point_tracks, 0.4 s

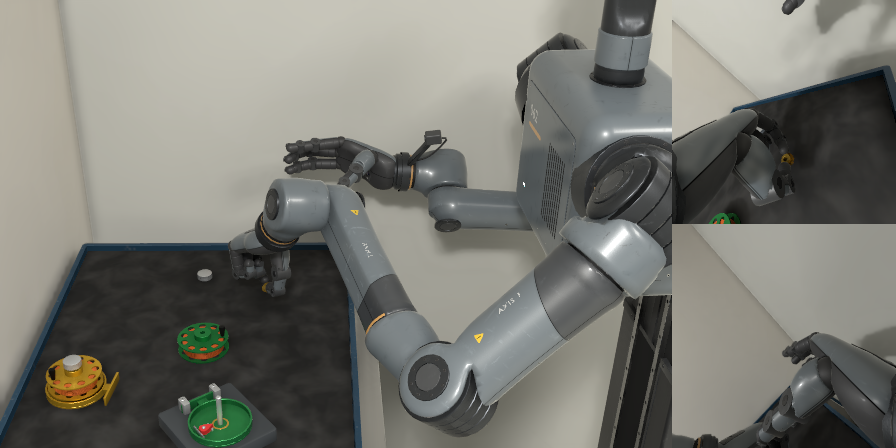R -33 -84 1435, -78 36 -52, -62 -55 56, 96, tips 17 -13 122, 29 106 123, 6 107 125, -18 107 121. L -112 100 1402, 0 88 48, 65 37 -66, 5, tips 17 -29 108, 25 -57 110, 6 -44 67, -13 -42 59. Base. Camera 783, 0 -88 -48
0: (371.0, 147.0, 1.497)
1: (336.9, 189.6, 1.403)
2: (292.5, 152.0, 1.467)
3: (0.017, -0.013, 0.122)
4: (0.029, 0.106, 0.123)
5: (0.006, 0.107, 0.125)
6: (-0.018, 0.107, 0.121)
10: (260.7, 219.4, 1.344)
11: (268.1, 290.3, 1.394)
12: (258.7, 283.7, 1.410)
13: (0.017, -0.029, 0.108)
14: (0.025, -0.057, 0.110)
15: (0.006, -0.044, 0.067)
16: (-0.013, -0.042, 0.059)
base: (0.000, 0.000, 0.000)

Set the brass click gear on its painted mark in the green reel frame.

0: (371.0, 147.0, 1.497)
1: (336.9, 189.6, 1.402)
2: (292.5, 152.0, 1.467)
10: (252.4, 207.6, 1.272)
11: (260.6, 281.8, 1.324)
12: (250.4, 277.4, 1.334)
13: (0.019, -0.042, 0.102)
14: (0.024, -0.045, 0.102)
15: (0.006, -0.045, 0.065)
16: (-0.013, -0.043, 0.057)
